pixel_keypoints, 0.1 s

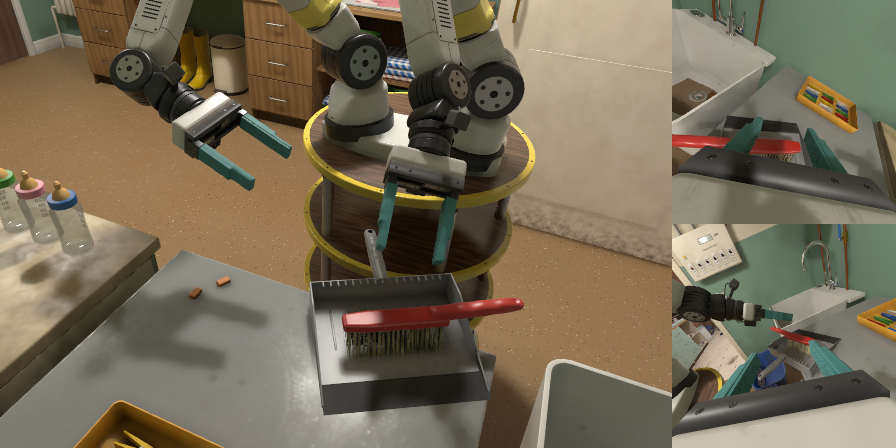R -110 -94 787, 81 56 -16, -53 59 -61, 84. L 105 34 709, -22 93 -31, -97 -24 -3, 72. Camera 1475, 4 -80 -60

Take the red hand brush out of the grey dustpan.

R394370471473409490440460484 L567417559533520569588532573
